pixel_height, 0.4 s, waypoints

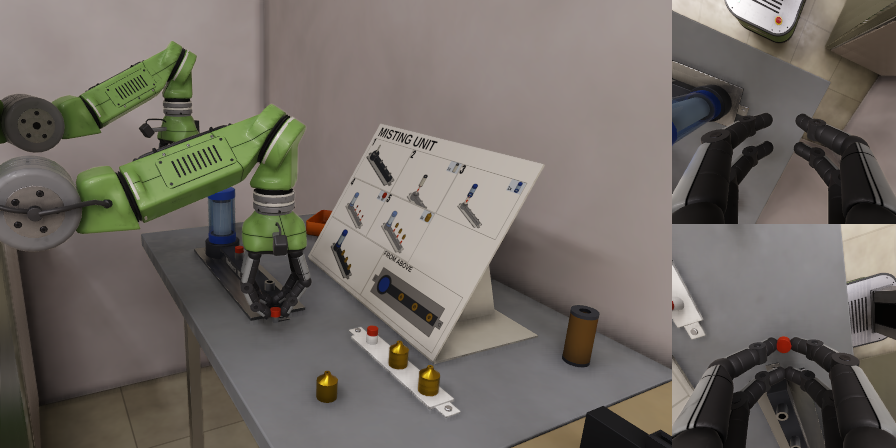R -81 369 761, 0 100 0, -97 0 -24, 11, tips 19 -13 146, 18 14 146, -18 7 144, -18 -5 144. L -332 288 1184, 0 100 0, -76 0 65, 25, tips 19 20 146, 18 -21 147, -18 -20 147, -18 20 146. Base. Camera 418, 1 30 95, 100 -4 0

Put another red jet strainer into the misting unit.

R253243092501481501489t500510496i500486495m500494497r500506497 L181182130500500500501t500500500i500501500m500500500r500499500 B500500500
